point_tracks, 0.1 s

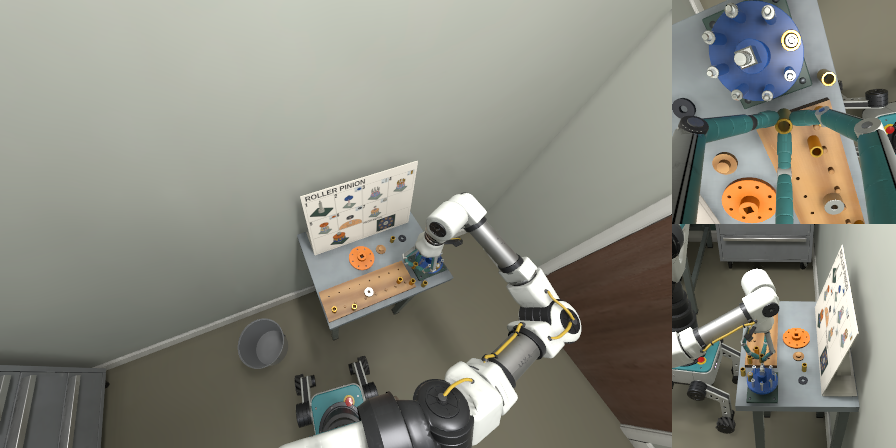R 283 143 900, 0 51 86, -48 75 -45, 12, tips 0 -12 199, 10 7 199, -10 7 199. Base. Camera 1725, 0 -52 -86
0: (424.8, 248.7, 0.797)
1: (416.1, 259.5, 0.907)
2: (413.1, 266.8, 0.893)
3: (0.000, -0.012, 0.199)
4: (0.010, 0.007, 0.199)
5: (-0.010, 0.007, 0.199)
base: (0.000, 0.000, 0.000)

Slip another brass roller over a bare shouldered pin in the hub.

0: (429.3, 241.8, 0.774)
1: (420.3, 255.8, 0.880)
2: (416.4, 259.2, 0.874)
3: (0.000, -0.001, 0.195)
4: (-0.003, -0.002, 0.194)
5: (0.004, -0.002, 0.194)
